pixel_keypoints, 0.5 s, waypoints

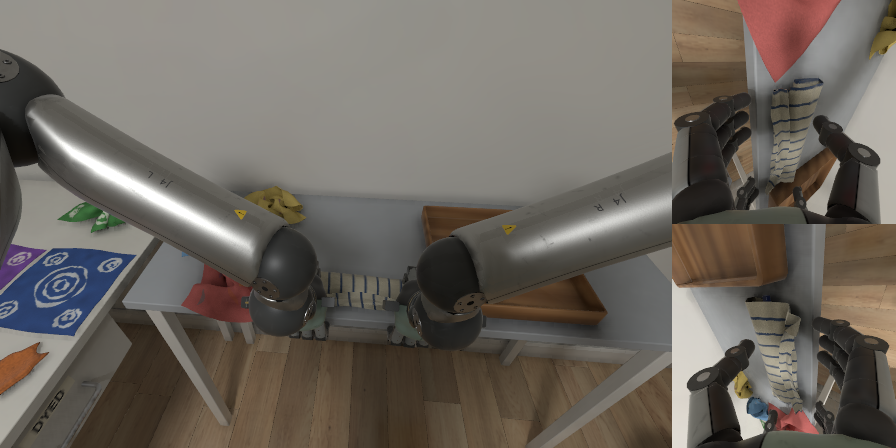R 131 152 612, 1 19 98, -11 98 -19, 75, tips 0 -44 145, 23 40 146, 0 48 146, -23 48 146. L -41 143 624, 11 20 97, 4 -98 20, 75, tips 0 44 145, 23 -45 146, 0 -49 146, -23 -47 145. Base. Camera 551, 0 -76 -65

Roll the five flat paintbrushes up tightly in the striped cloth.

R588609485571582490569656473t500500500i500504501m500495500r500496500 L465596483479572488475646471t500501500i500501501m500506501r500504501 B500500500
